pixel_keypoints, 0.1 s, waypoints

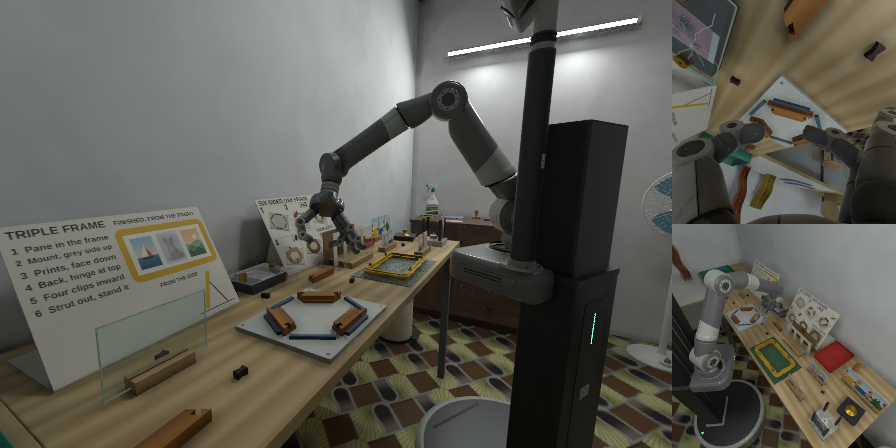R -49 62 968, -15 93 -33, 97 20 12, 46, tips 0 -36 158, 30 122 160, 0 34 160, -30 124 157. Base. Camera 361, 0 -99 -16

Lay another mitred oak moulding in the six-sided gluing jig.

R494484522472532545495542531t500501500i500504497m500499500 B500500500
